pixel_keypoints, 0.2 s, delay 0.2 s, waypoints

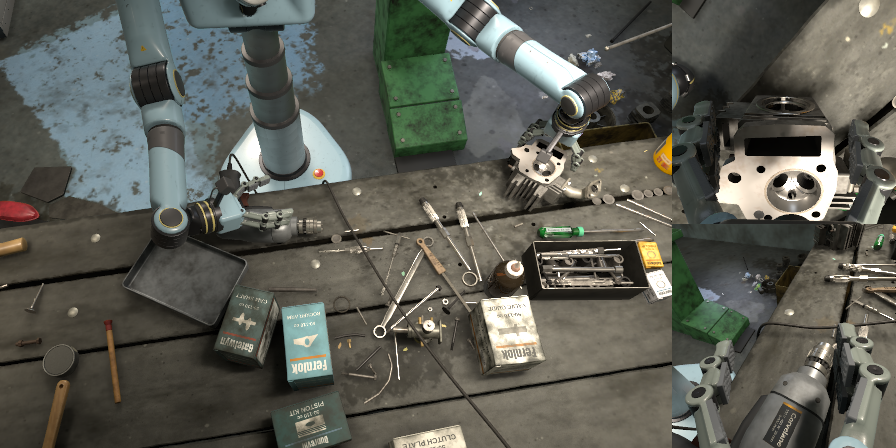R -123 -56 1031, 82 -27 50, 49 77 -40, 85. L 494 -164 1132, 12 33 94, 76 58 -30, 104. Camera 1019, -2 -45 -90

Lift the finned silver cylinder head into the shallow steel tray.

R389482500 L727353499727408504695378494
